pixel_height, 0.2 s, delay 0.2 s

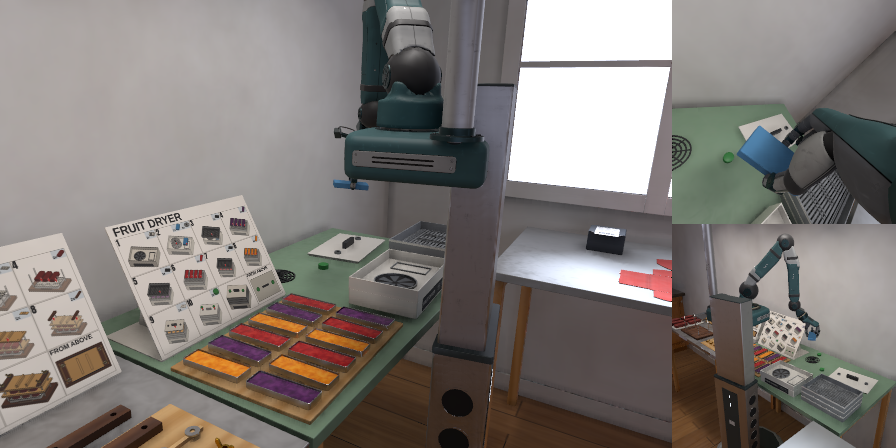R 52 255 1426, -13 99 0, -4 0 100, 29, tips 15 16 125, 15 75 125, 6 45 63. Base. Camera 548, 1 26 97, 100 -2 0

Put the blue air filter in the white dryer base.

R379208219500525501485t501520497i502482496m500500500 B500500500
